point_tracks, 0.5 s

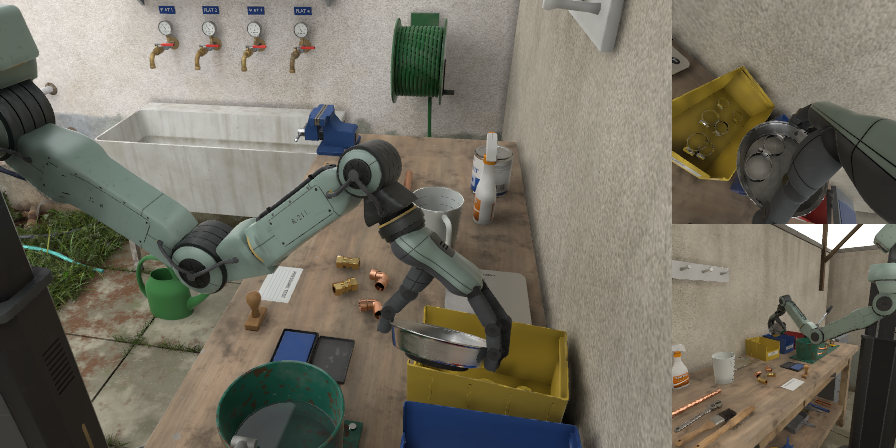R 148 163 765, -8 97 23, 94 15 -30, 115, tips 21 -26 140, 28 136 143, 5 130 148, -16 127 145. Camera 749, -3 -86 -52
0: (451.7, 257.4, 0.737)
1: (393.5, 328.8, 0.785)
2: (489.7, 349.8, 0.744)
3: (0.021, -0.026, 0.140)
4: (0.028, 0.136, 0.143)
5: (0.005, 0.130, 0.148)
6: (-0.016, 0.127, 0.145)

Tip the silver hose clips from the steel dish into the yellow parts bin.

0: (476.3, 252.0, 0.782)
1: (415.7, 325.5, 0.791)
2: (512.5, 345.7, 0.749)
3: (0.016, -0.014, 0.144)
4: (0.026, 0.118, 0.149)
5: (0.007, 0.118, 0.149)
6: (-0.015, 0.122, 0.146)
